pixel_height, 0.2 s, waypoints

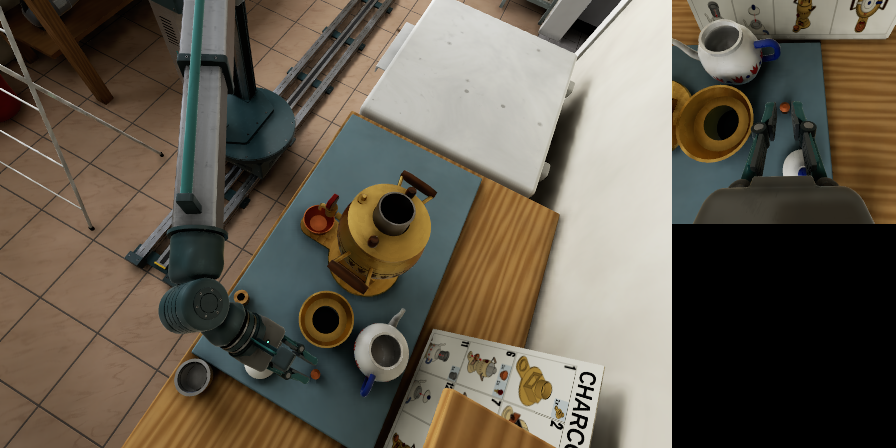R 14 639 3, 68 66 -33, -44 0 -90, 19. Camera 718, 10 91 39, 99 -11 0

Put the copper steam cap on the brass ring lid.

R308369061500501500511
